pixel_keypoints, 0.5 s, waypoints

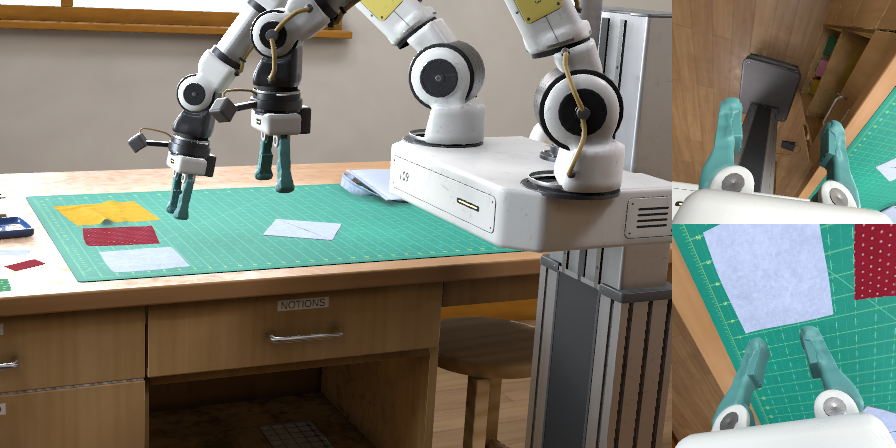R -262 -26 1861, -20 97 15, -40 -23 89, 30. L -84 -63 1518, -4 97 23, -38 -23 89, 72. Camera 511, 4 -97 -24

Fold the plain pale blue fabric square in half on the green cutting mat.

R339411498327520497318509497 L440298500
